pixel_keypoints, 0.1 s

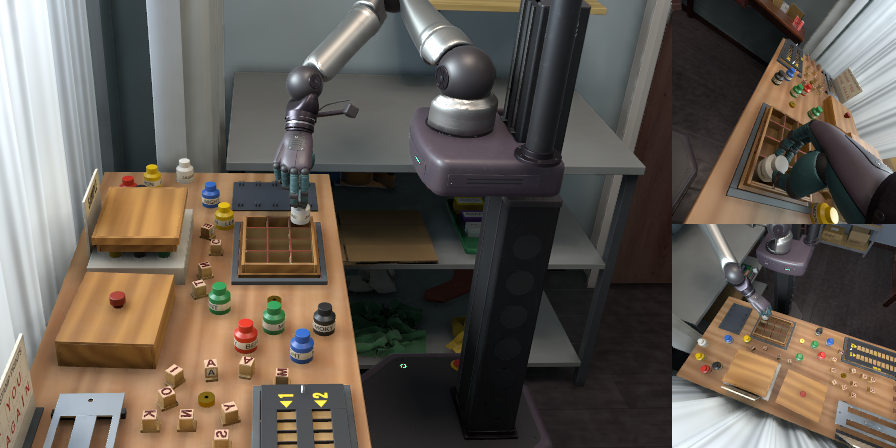R -72 -52 1699, -5 87 49, -12 48 -87, 18, tips 14 29 124, 23 62 125, 6 62 125, -10 42 56, -22 42 51. Base. Camera 1693, 5 -87 -50

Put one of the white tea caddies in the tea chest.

R466392504465466500463474508t502517495i499491497m500493497r500500500l500500500 B500500500
